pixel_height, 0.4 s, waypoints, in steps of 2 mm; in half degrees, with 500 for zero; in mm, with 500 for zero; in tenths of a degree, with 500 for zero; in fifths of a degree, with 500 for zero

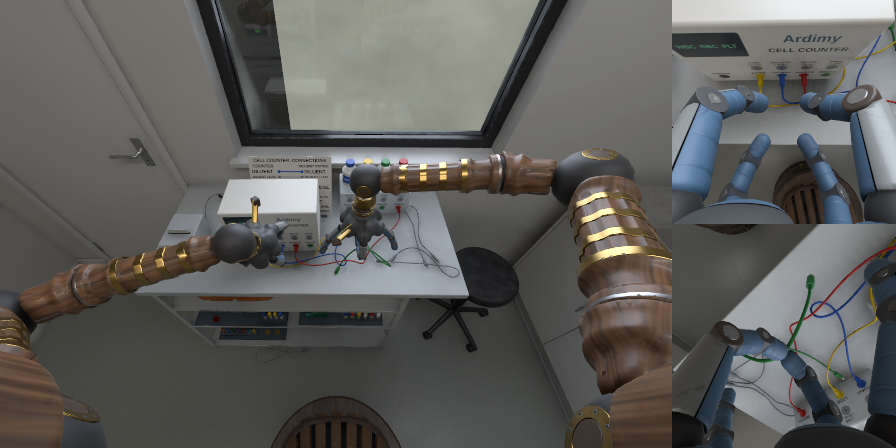R 74 715 492, 0 100 0, -6 0 100, 0, tips 0 -9 164, 115 0 177, 0 9 164, -115 0 177. L -207 677 481, 0 82 58, 71 -41 58, 57, tips 0 38 179, 38 0 179, 0 -38 179, -38 0 179. Base. Head 0 50. Camera 1742, 0 77 64, 100 0 0

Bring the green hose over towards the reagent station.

R355263474501497501500t500509493i500500500m500487490r500500500 L267243532500500500499t500500500i500500500m500500500r500500500 B500500500
